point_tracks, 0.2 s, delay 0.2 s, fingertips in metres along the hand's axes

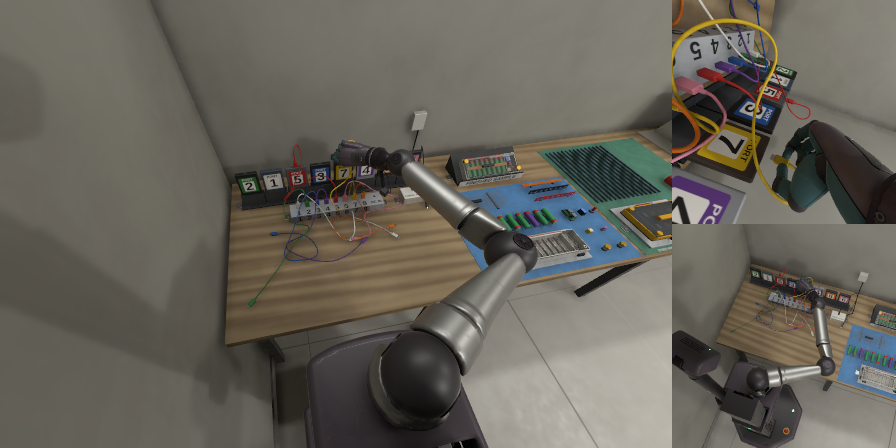R 24 -244 914, -24 -50 83, -97 15 -19, 2, tips 19 35 107, 18 58 108, 7 46 62, -10 43 55, -22 42 50. Base. Camera 759, 0 -61 -79
0: (352.4, 162.1, 0.814)
1: (345.1, 150.8, 0.916)
2: (338.9, 151.4, 0.912)
3 thumb: (0.019, 0.035, 0.107)
4 index: (0.018, 0.058, 0.108)
5 middle: (0.007, 0.046, 0.062)
6 ring: (-0.010, 0.043, 0.055)
7 little: (-0.022, 0.042, 0.050)
base: (0.000, 0.000, 0.000)

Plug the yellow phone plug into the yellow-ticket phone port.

0: (352.9, 162.4, 0.821)
1: (345.4, 151.2, 0.923)
2: (339.8, 151.8, 0.919)
3 thumb: (0.019, 0.046, 0.101)
4 index: (0.020, 0.047, 0.101)
5 middle: (0.007, 0.046, 0.063)
